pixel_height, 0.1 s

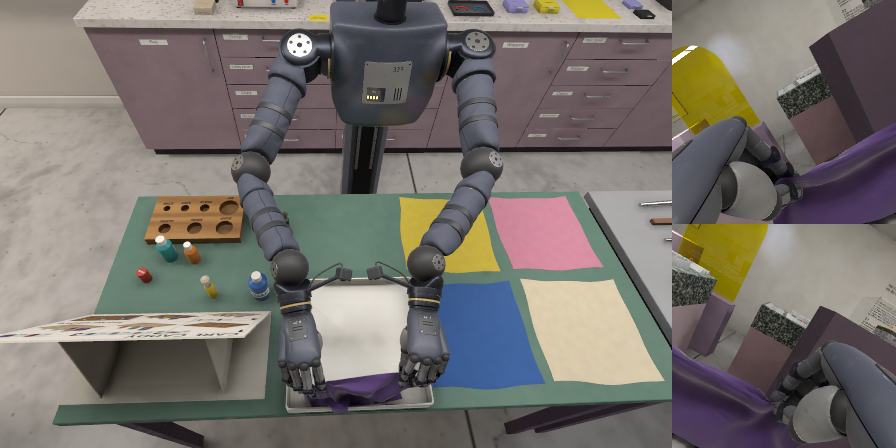R -11 714 158, 22 84 -50, 4 -52 -85, 0, tips 13 45 122, 21 55 125, 3 54 125, -12 49 119, -28 51 109. L 150 711 165, -17 83 -53, -4 53 85, 0, tips 18 -37 125, 21 -50 126, 3 -43 124, -13 -47 122, -28 -49 109. Base. Camera 826, 2 80 59, 100 -3 0

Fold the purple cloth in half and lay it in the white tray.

R318380099500500500500t507529483i499479490m502490495r500500500l500500500 L402376102500500500500t499479492i498512495m501501499l500500500 B500500500
